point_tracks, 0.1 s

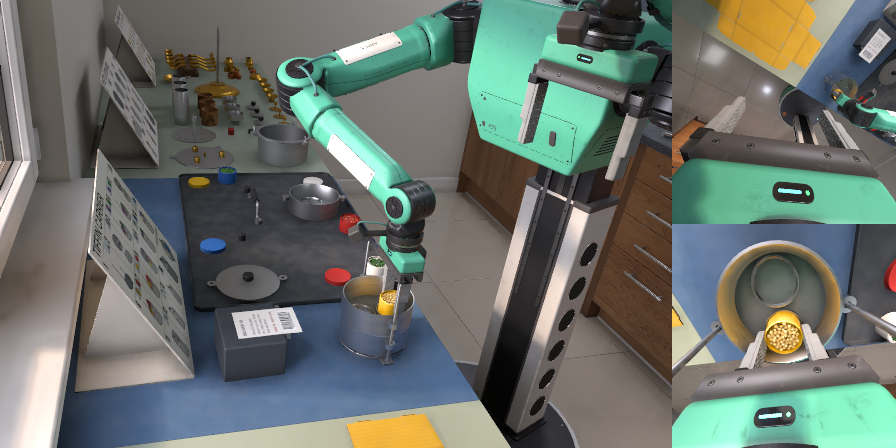R 112 146 1181, -10 88 46, -30 -46 83, 51. L 271 -86 707, -11 88 46, -59 -43 68, 110. Base. Camera 1504, 10 -88 -46
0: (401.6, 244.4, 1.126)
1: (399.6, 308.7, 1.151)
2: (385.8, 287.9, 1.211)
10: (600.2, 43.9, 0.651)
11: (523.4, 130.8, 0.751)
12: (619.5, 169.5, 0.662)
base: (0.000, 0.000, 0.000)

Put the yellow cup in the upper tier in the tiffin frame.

0: (401.4, 245.3, 1.127)
1: (401.2, 312.0, 1.145)
2: (384.3, 286.5, 1.218)
10: (599.9, 43.8, 0.652)
11: (523.2, 130.8, 0.751)
12: (619.3, 169.3, 0.662)
